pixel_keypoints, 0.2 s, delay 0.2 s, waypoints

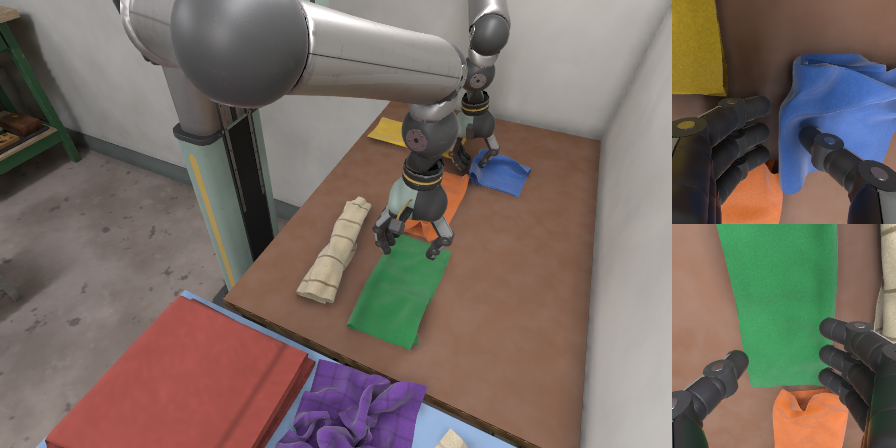R 134 37 711, 2 72 69, -89 -30 33, 56, tips 0 -38 145, 23 36 147, 0 36 146, -23 36 146. L 350 -159 1012, 21 70 68, 87 18 -45, 23, tips 0 21 145, 23 -19 146, 0 -19 146, -23 -19 146. Base. Camera 1429, -2 -71 -70

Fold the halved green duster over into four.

R582451500595540498551519501t500500500i500500500m500500500 L631343497632406507618402501t500501500i500501500m500500500r500500500 B500500500
